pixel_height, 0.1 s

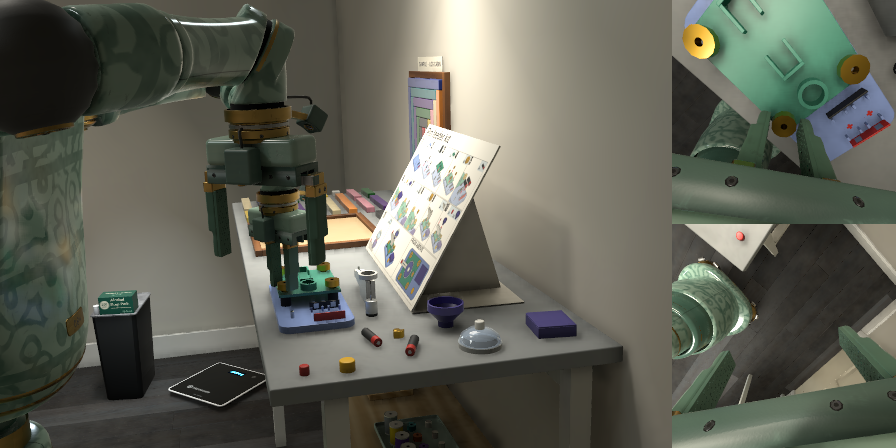R -84 198 763, 0 100 0, 89 0 -46, 110. L -105 357 1158, 0 100 1, 70 0 -71, 29. Base. Camera 414, -1 22 97, 100 5 0

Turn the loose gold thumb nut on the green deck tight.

L283279057500504500471
